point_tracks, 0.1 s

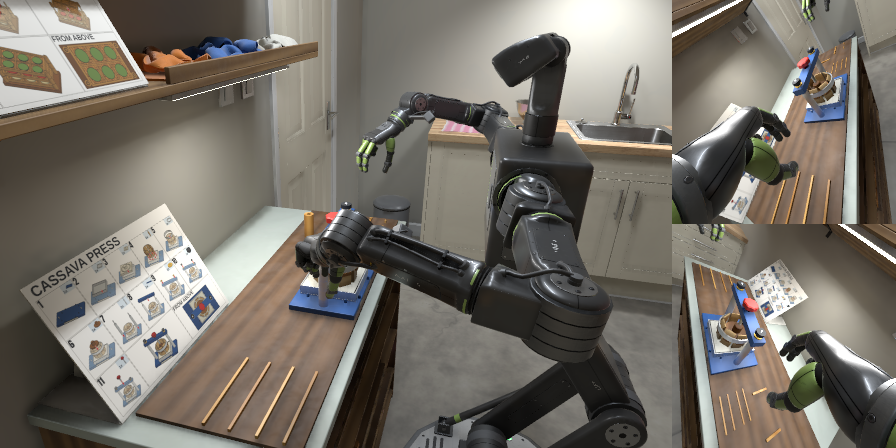R 113 -162 1391, -17 94 29, -84 1 -54, 60, tips 15 9 124, 24 84 125, 6 84 126, -10 41 66, -21 39 59. L -20 107 896, -10 78 61, 32 61 -73, 41, tips 15 -19 124, 24 -74 126, 6 -75 126, -10 -40 66, -22 -39 60. Base. Camera 699, 0 -91 -40
0: (382.2, 125.6, 1.357)
1: (384.8, 167.7, 1.413)
2: (362.7, 166.3, 1.370)
3: (0.015, 0.009, 0.124)
4: (0.024, 0.084, 0.125)
5: (0.006, 0.084, 0.126)
6: (-0.010, 0.041, 0.066)
7: (-0.021, 0.039, 0.059)
10: (330.0, 230.5, 0.823)
11: (329.4, 291.9, 0.874)
12: (319.4, 269.4, 0.918)
13: (0.015, -0.019, 0.124)
14: (0.024, -0.074, 0.126)
15: (0.006, -0.075, 0.126)
16: (-0.010, -0.040, 0.066)
17: (-0.022, -0.039, 0.060)
base: (0.000, 0.000, 0.000)

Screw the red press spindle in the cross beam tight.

0: (389.0, 127.8, 1.406)
1: (389.9, 168.7, 1.461)
2: (370.0, 167.0, 1.412)
5: (0.006, 0.085, 0.126)
17: (-0.021, -0.039, 0.060)
